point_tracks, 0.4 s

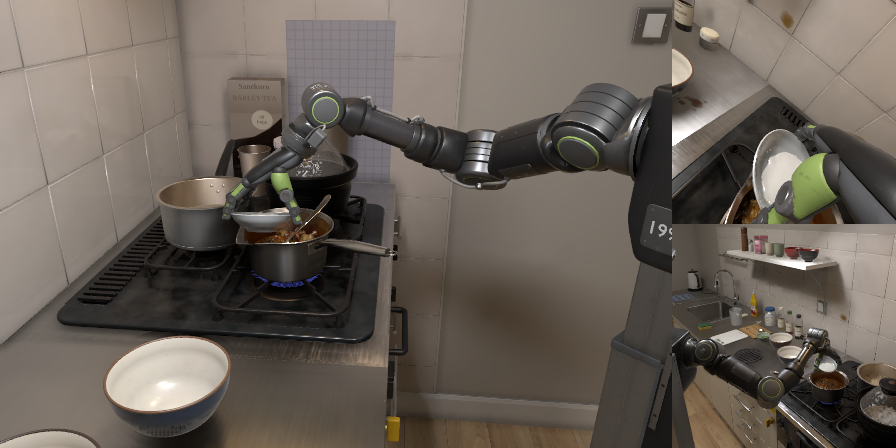R -119 -10 968, 7 96 26, -99 4 12, 83, tips 18 -1 114, 25 117 99, 7 117 105, -11 117 100, -30 99 89. Camera 513, 0 -92 -38
0: (258.8, 147.6, 0.937)
1: (295.4, 216.1, 0.962)
2: (236.5, 218.4, 0.974)
3: (0.018, -0.001, 0.114)
4: (0.025, 0.117, 0.099)
5: (0.007, 0.117, 0.105)
6: (-0.011, 0.117, 0.100)
7: (-0.030, 0.099, 0.089)

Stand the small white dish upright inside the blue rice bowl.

0: (259.5, 147.2, 0.944)
1: (295.0, 216.3, 0.961)
2: (236.0, 218.6, 0.973)
3: (0.018, 0.005, 0.115)
4: (0.025, 0.113, 0.101)
6: (-0.011, 0.118, 0.100)
7: (-0.029, 0.098, 0.089)
